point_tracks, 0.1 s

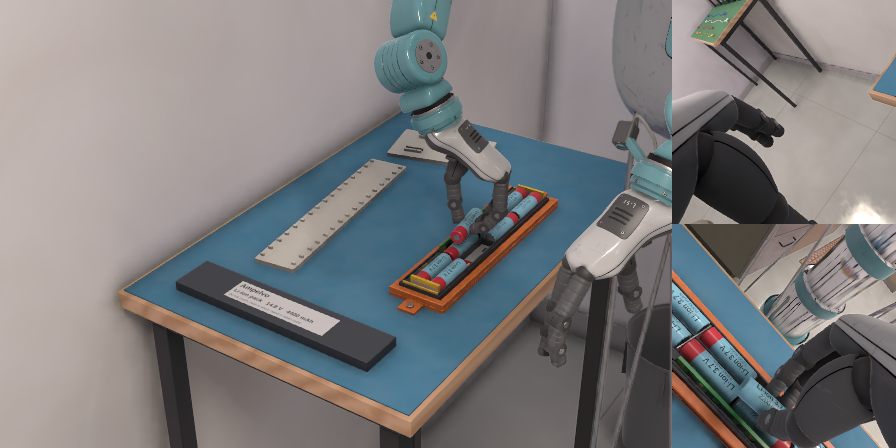R 174 -8 1348, -8 83 56, 88 32 -35, 12, tips 14 31 125, 21 58 125, 4 58 125. L 248 97 1009, 3 86 51, 80 -32 50, 96, tips 15 12 123, 21 -106 124, 4 -106 125. Base. Camera 736, -3 -86 -51
0: (484.7, 135.3, 1.281)
1: (458.8, 212.8, 1.353)
2: (481.5, 220.6, 1.342)
3: (0.014, 0.031, 0.125)
4: (0.021, 0.058, 0.125)
5: (0.004, 0.058, 0.125)
10: (604.7, 215.7, 0.948)
11: (632.0, 301.6, 1.038)
12: (550.5, 346.5, 0.980)
13: (0.015, 0.012, 0.123)
14: (0.021, -0.106, 0.124)
15: (0.004, -0.106, 0.125)
base: (0.000, 0.000, 0.000)

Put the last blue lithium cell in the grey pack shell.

0: (492.7, 143.3, 1.266)
1: (470.1, 221.4, 1.339)
2: (483.9, 227.4, 1.330)
3: (0.014, 0.041, 0.122)
4: (0.021, 0.053, 0.124)
5: (0.004, 0.053, 0.123)
